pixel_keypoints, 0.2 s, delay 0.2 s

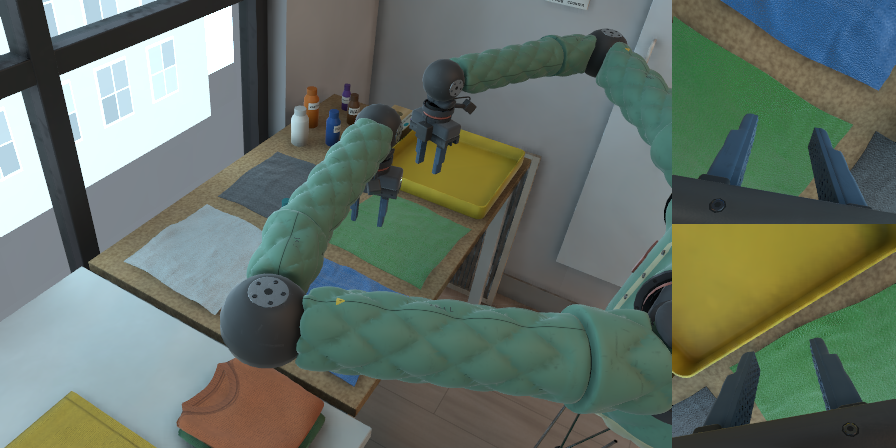R 215 -142 1448, -6 78 62, 63 51 -59, 44. L 65 -15 1277, -6 78 62, -96 -22 19, 44. Base. Camera 1661, 6 -78 -62

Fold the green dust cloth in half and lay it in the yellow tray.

R597366489577425487601441492 L546434513527497516554512508 B500500500
